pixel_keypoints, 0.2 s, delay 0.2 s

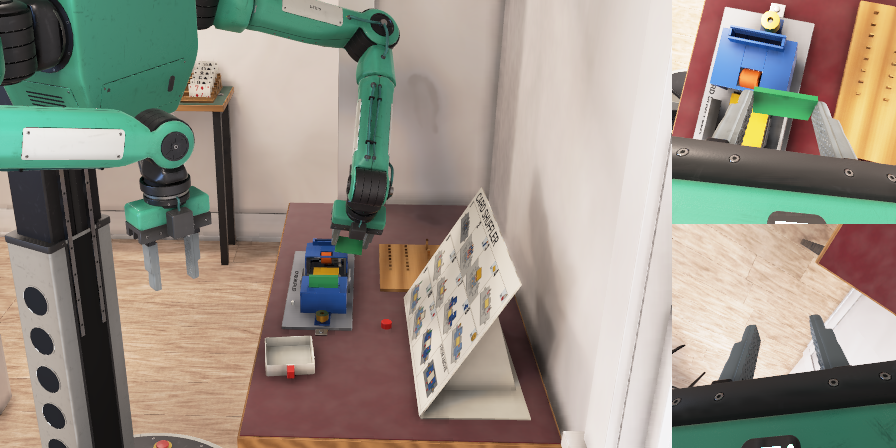R -236 74 1230, 0 91 41, 79 -26 56, 50. L 32 37 1867, -16 53 83, 99 13 11, 58. Base. Camera 902, 0 -91 -41

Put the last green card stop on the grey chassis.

R331461500 L492495517507502524477500528 B500500500
